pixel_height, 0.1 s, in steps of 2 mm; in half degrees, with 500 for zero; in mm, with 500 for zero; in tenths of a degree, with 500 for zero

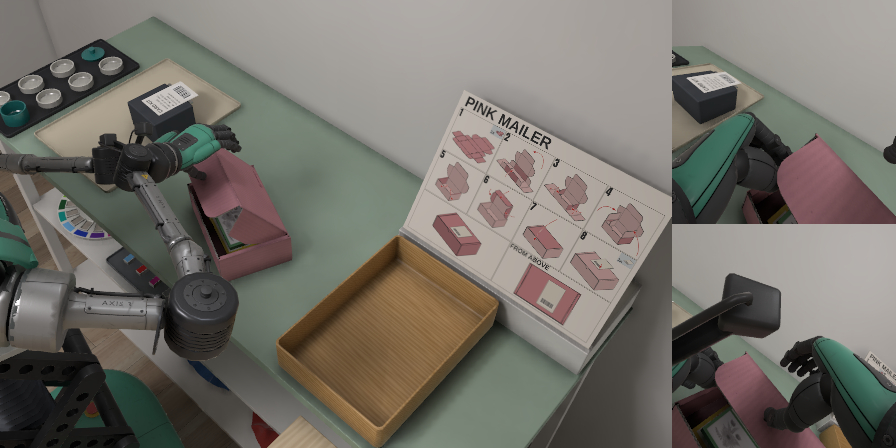R -239 935 994, 28 89 37, 54 -46 71, 60, tips 15 10 124, 21 85 125, 4 84 125, -12 85 122, -28 87 109. L -274 1018 1076, 81 58 7, 9 -1 -100, 0, tips 16 -36 125, 22 -51 126, 4 -49 124, -12 -52 121, -27 -48 110. Base. Camera 1947, 0 75 66, 100 0 0

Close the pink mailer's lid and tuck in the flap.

R212158506500500500501t500499500i500500500m500500500r500500500 L204158467500500500502t500503500i500498501m500498500r500497500l500497500 B500500500
